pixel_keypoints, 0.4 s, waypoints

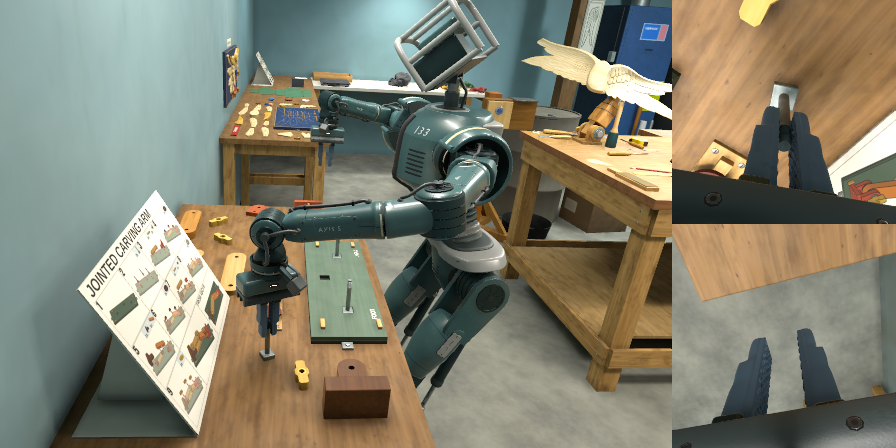R -38 -212 1756, -8 92 37, -99 -5 -10, 22. L -132 201 981, -7 93 37, -87 13 -48, 9. Base. Camera 631, 6 -92 -38

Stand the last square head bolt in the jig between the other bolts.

R491355500 L435548502430633505439630500 B500500500
